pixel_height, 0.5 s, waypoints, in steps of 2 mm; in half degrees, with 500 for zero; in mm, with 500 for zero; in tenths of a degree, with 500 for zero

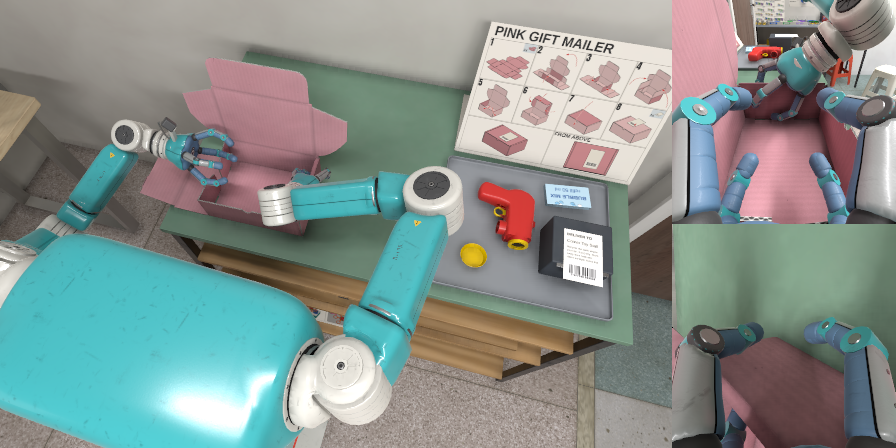R -61 860 524, 30 72 63, -66 63 -41, 54, tips 0 -31 123, 30 0 123, 0 37 123, -30 0 123. L -259 777 537, 96 10 -26, -11 -71 -70, 70, tips 0 42 123, 42 0 123, 0 -42 123, -41 0 123. Base. Camera 1723, -2 90 44, 100 2 0

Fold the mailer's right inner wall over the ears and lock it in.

R318185432501504498490t500497500i503500500m500497499r497500500 L225160473500500500501t500499500i500500500m500500500r500500500 B500500500
